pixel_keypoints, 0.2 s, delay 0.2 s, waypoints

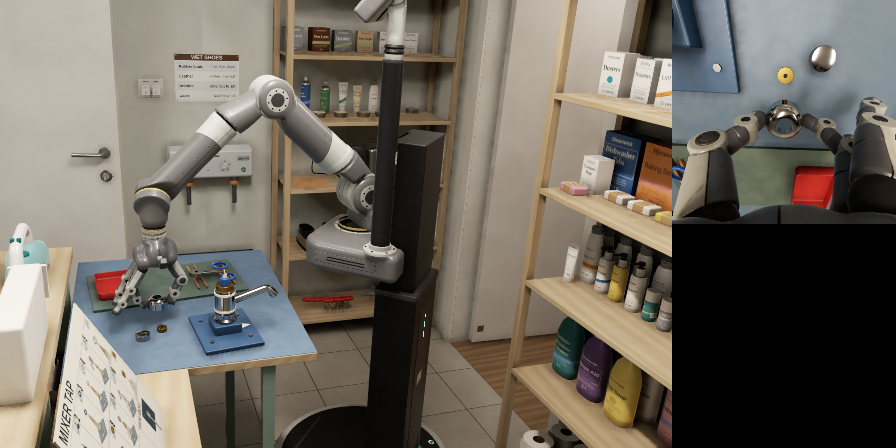R -472 198 1693, -5 94 33, -91 9 -40, 46, tips 0 -35 176, 30 106 172, 0 34 178, -30 100 175. Base. Camera 834, 5 -94 -33

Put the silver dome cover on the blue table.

R321562506332622503313627507t500513496i500501499m500480494r500500500 B500500500
